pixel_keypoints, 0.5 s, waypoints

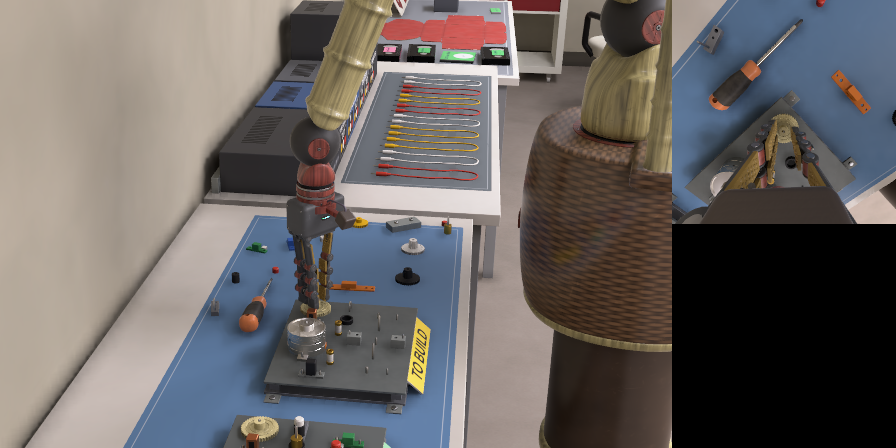R -34 118 1676, 0 91 40, 75 -27 61, 21. Base. Camera 847, 0 -91 -41

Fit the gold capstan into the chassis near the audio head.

R506453527495550527516541525 B500500500
